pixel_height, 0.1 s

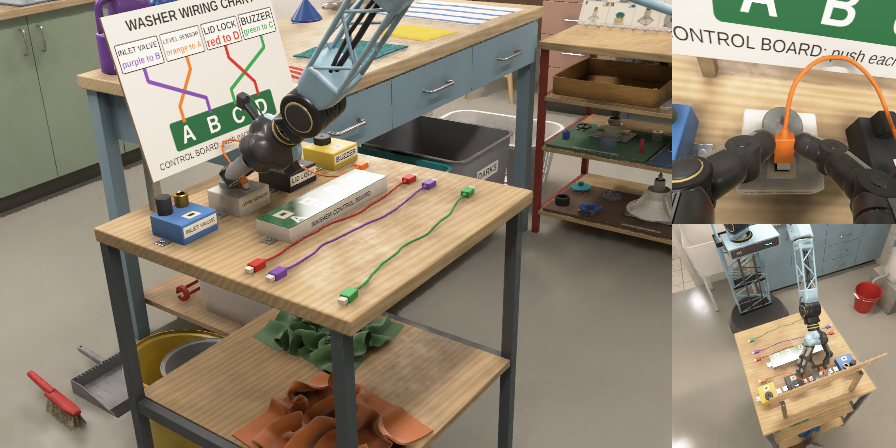R -204 546 1455, -54 61 58, 65 -13 75, 14, tips 0 -19 176, 30 108 169, 0 18 178, -30 108 169. Base. Camera 619, -2 41 91, 100 5 0

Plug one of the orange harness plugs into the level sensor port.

R241174070500500500486t500503499i500501499m500495498r500500500 B500500500
